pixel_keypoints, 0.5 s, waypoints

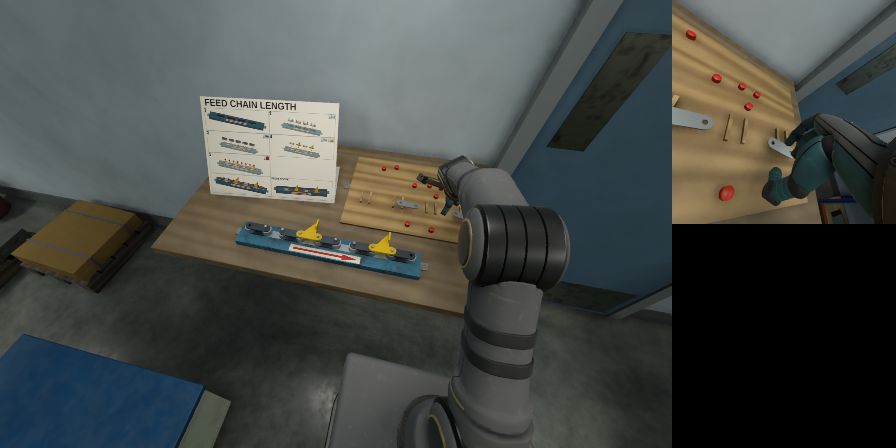R 324 -44 766, 0 65 76, 74 -51 44, 23, tips 13 15 91, 13 63 91, 5 37 62. Base. Head 13 50. Camera 1504, 0 -64 -77

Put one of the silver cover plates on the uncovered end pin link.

R642434571624485566626474564t501501500i500499500m500500500
